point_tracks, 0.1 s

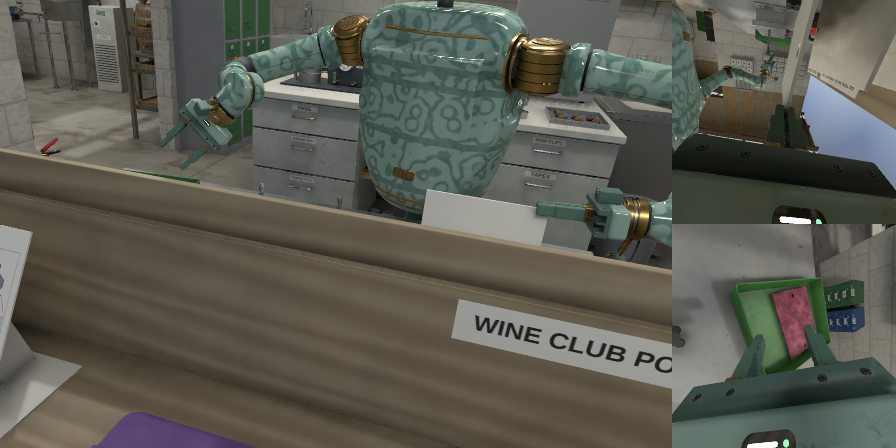R -357 -156 1122, -76 63 17, -65 -74 -18, 55. L 356 -27 866, -96 -13 25, -27 30 -91, 3. Base. Camera 527, 7 -90 -42
0: (213.0, 116.8, 1.101)
1: (186.0, 165.4, 1.129)
2: (162.2, 139.7, 1.115)
10: (619.7, 216.4, 0.836)
11: (543.4, 209.4, 0.855)
12: (542.0, 205.7, 0.876)
base: (0.000, 0.000, 0.000)

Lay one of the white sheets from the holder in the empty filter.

0: (224.7, 114.6, 1.059)
1: (200.8, 167.6, 1.088)
2: (174.6, 142.9, 1.077)
10: (589.3, 207.3, 0.860)
11: (515.8, 199.9, 0.879)
12: (514.8, 198.6, 0.898)
